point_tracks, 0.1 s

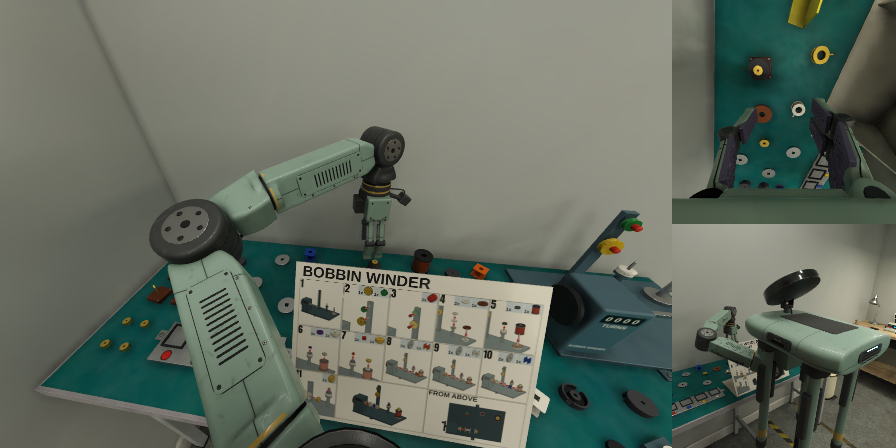R 85 50 584, -3 84 54, 13 54 -83, 68. Base. Camera 555, 0 -81 -58
0: (373.0, 201.0, 0.519)
1: (363.7, 232.5, 0.621)
2: (372.1, 253.2, 0.547)
base: (0.000, 0.000, 0.000)

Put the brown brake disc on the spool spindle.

0: (356.8, 210.1, 0.554)
1: (350.2, 239.2, 0.654)
2: (356.7, 259.0, 0.580)
